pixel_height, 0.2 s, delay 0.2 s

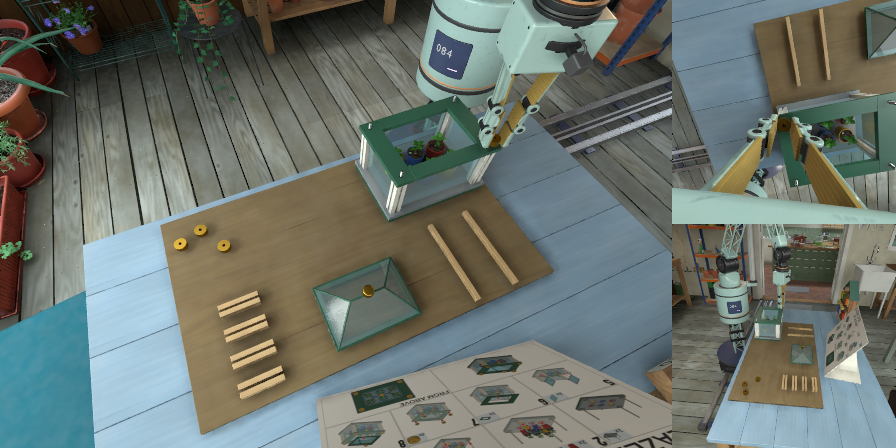R 317 500 500, 0 100 0, -100 0 -6, 26. Base. Camera 680, -1 86 50, 100 1 0

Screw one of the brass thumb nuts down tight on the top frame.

R496132181500429500515 B500500500
